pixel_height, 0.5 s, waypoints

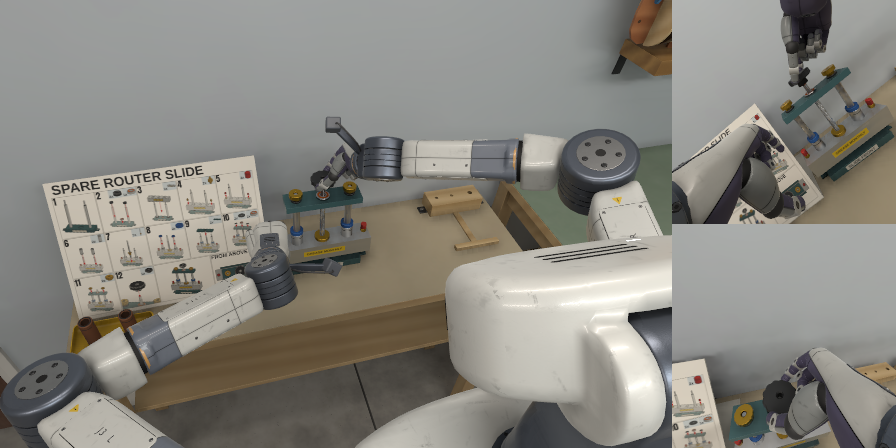R -1 633 795, -58 80 15, 24 0 97, 30, tips 15 15 125, 15 74 125, 7 45 63, -10 42 56, -22 42 51. L -94 723 657, -7 90 42, 14 43 -89, 46, tips 15 -5 125, 15 -88 125, 6 -43 74, -10 -40 66, -21 -39 59. Base. Camera 890, 2 70 72, 100 -4 0

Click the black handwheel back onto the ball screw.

R323173272500500500517t500489500i500513500m500499506r500497503l501498505 L276252167500500500499t500500500i500500500m500500500r500500500l500500500 B500500500
